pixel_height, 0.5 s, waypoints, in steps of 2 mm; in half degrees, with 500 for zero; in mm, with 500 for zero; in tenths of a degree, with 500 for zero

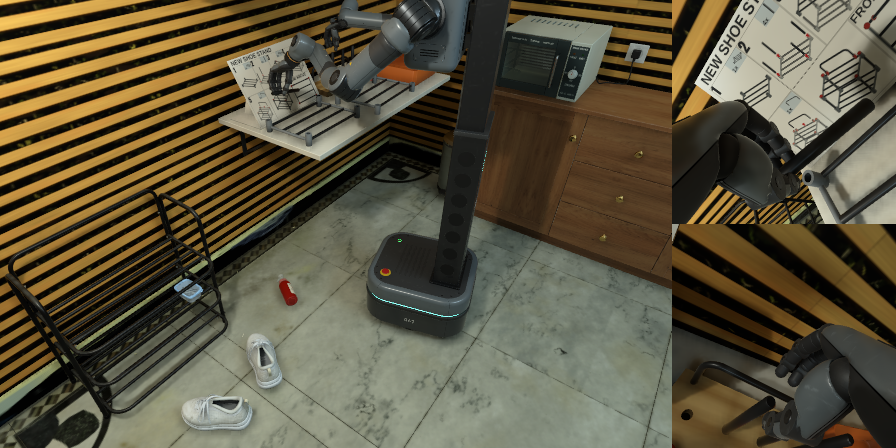R -31 638 2274, -4 100 5, -57 -7 82, 40, tips 17 19 123, 26 75 124, 6 75 124, -15 75 121. L -235 670 1783, -16 97 -17, 77 1 -64, 10, tips 17 -33 124, 25 -60 125, 6 -59 125, -14 -58 121. Base. Camera 1642, -1 60 80, 100 2 0

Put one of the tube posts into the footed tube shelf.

R331045502500501500499t500500500i500500500r500500500 L286086500477513529490t502478492i499513495m500505498r500504499 B500500500
